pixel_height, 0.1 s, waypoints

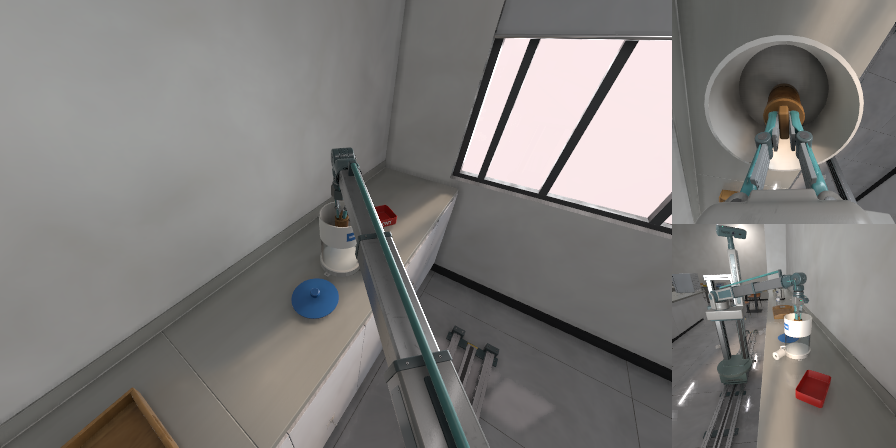R 22 570 801, 1 100 0, 96 0 -29, 11. Base. Camera 833, 0 61 79, 100 0 0

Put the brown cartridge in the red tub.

R341207291500500500489
